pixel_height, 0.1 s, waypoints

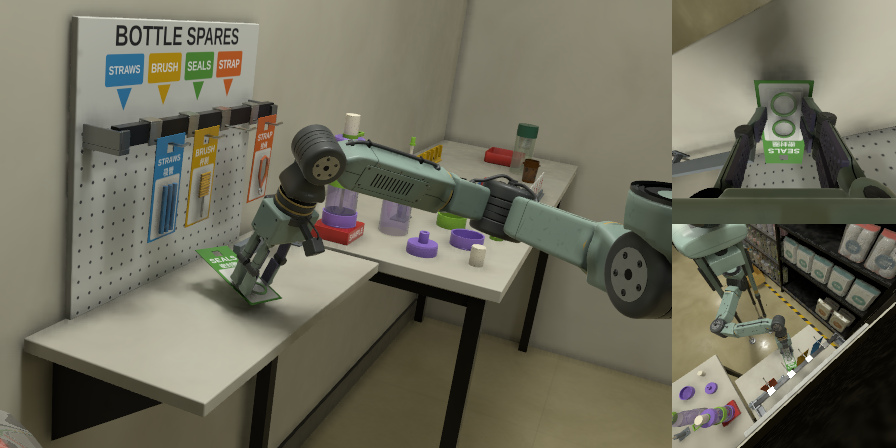R -73 450 1132, -31 92 24, -69 -4 -72, 43. Base. Camera 508, 4 29 96, 99 -13 0

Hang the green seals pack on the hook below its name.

R275262083517494526497 B501500500
